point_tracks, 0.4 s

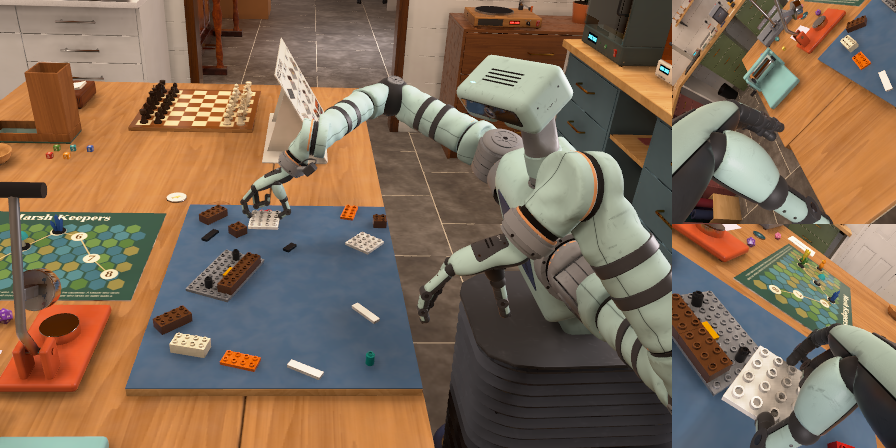R -152 -13 1371, -5 96 27, -100 -6 2, 36, tips 13 7 94, 13 74 96, 5 38 54. L 158 106 776, -3 87 50, 100 1 5, 81, tips 13 10 103, 18 -89 104, 3 -90 105. Base. Camera 775, 3 -87 -50
0: (265.7, 162.0, 1.338)
1: (277.5, 217.5, 1.370)
2: (251.8, 216.1, 1.371)
3: (0.013, 0.007, 0.094)
4: (0.013, 0.074, 0.096)
5: (0.005, 0.038, 0.054)
10: (477.9, 224.4, 0.717)
11: (504.4, 309.4, 0.779)
12: (423.1, 309.3, 0.774)
13: (0.013, 0.010, 0.103)
14: (0.018, -0.089, 0.104)
15: (0.003, -0.090, 0.105)
base: (0.000, 0.000, 0.000)

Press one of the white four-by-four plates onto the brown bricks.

0: (249.5, 181.4, 1.296)
1: (253.7, 239.3, 1.321)
2: (235.7, 235.7, 1.331)
3: (0.013, 0.018, 0.092)
4: (0.014, 0.062, 0.094)
5: (0.005, 0.038, 0.053)
10: (477.8, 225.3, 0.717)
11: (504.4, 310.1, 0.779)
12: (423.2, 310.1, 0.774)
